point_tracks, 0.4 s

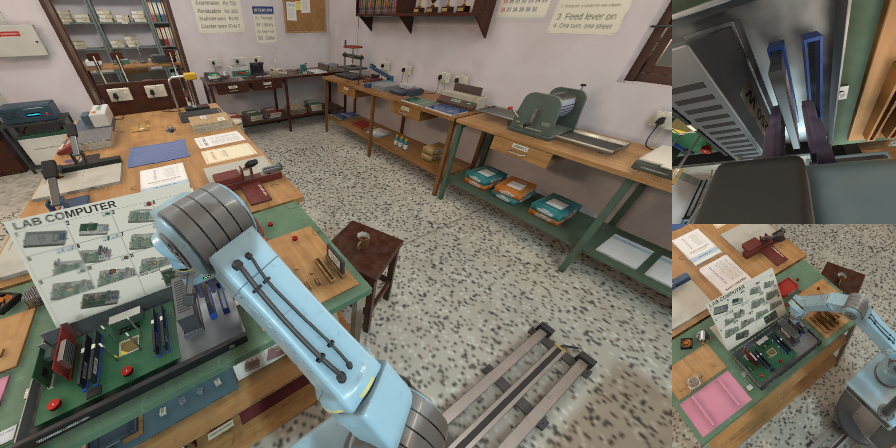R -366 188 731, 0 79 61, 86 -31 41, 19. Base. Camera 665, 0 -79 -62
0: (187.5, 260.5, 0.657)
1: (194.8, 294.1, 0.723)
2: (209.7, 288.2, 0.739)
base: (0.000, 0.000, 0.000)

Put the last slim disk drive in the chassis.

0: (183.5, 253.7, 0.641)
1: (191.3, 288.7, 0.707)
2: (206.6, 282.8, 0.722)
